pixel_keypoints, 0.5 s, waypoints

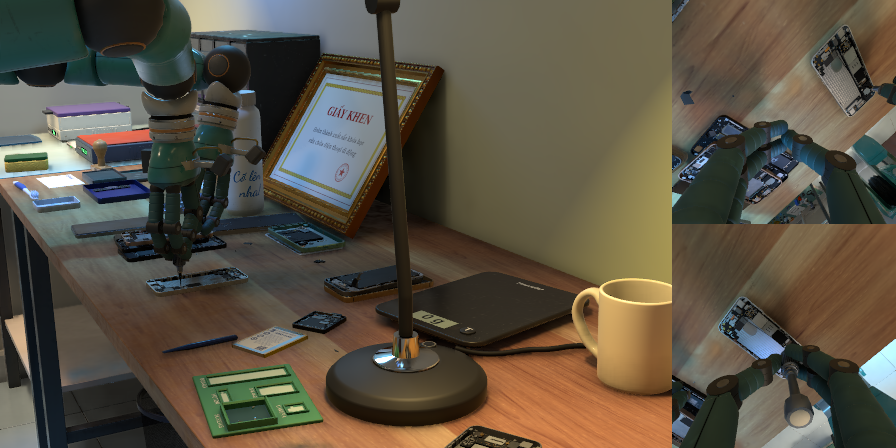R -208 32 1245, 3 97 25, -32 24 -91, 3, tips 0 -9 145, 12 9 146, -12 13 145. L -206 0 1389, -18 98 1, -34 -5 -94, 0, tips 0 6 145, 12 -4 146, -12 -3 146. Base. Camera 391, -2 -97 -25

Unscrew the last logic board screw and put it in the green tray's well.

R339407500348534498342540502t500514493i500494498m500481491 L376381500360498500366499500t500498498i500502499m500501499 B501500500
